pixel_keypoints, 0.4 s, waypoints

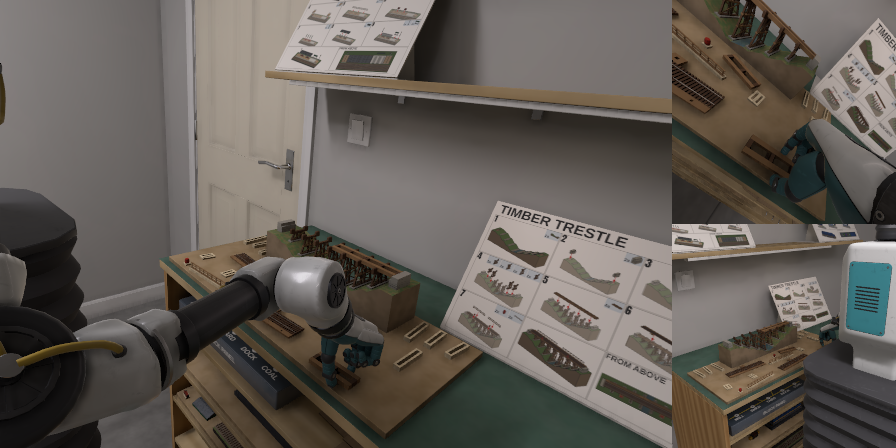R 10 241 648, -10 94 32, 67 -17 72, 19, tips 15 23 124, 15 71 125, 6 43 74, -10 40 66, -22 39 60. Base. Camera 462, 9 -94 -32

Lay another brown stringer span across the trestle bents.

R513623500499725504512712496t500505499i500493499m500500500r500500500l500500500 B500500500
